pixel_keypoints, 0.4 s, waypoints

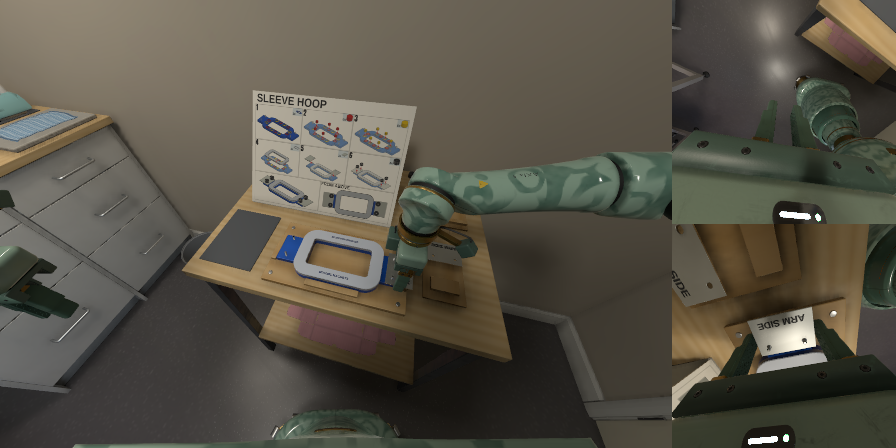R 142 98 494, 0 67 75, -27 72 -64, 79. L -399 119 316, 0 66 75, 100 0 1, 20. Base. Head -1 48. Camera 473, 0 -66 -75

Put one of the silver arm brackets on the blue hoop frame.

R576516510564542502561593516 L123557499233624499204624500
